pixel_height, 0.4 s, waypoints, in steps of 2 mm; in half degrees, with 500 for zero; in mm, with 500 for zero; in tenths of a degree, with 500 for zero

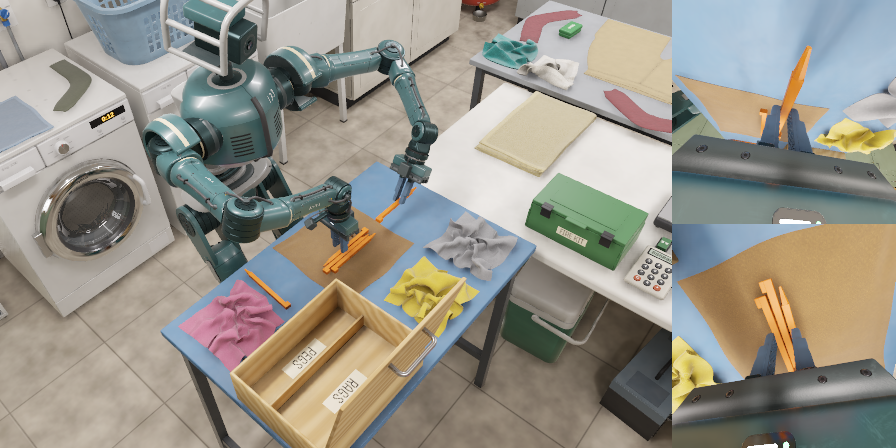R -32 1226 1112, 1 100 0, -68 0 73, 22. L 146 1209 1278, -34 86 -38, 74 -1 -67, 12. Base. Camera 2084, -3 72 70, 100 4 0

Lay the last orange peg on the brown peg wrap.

R318253431500553501500 L399197438500500500496 B500500500
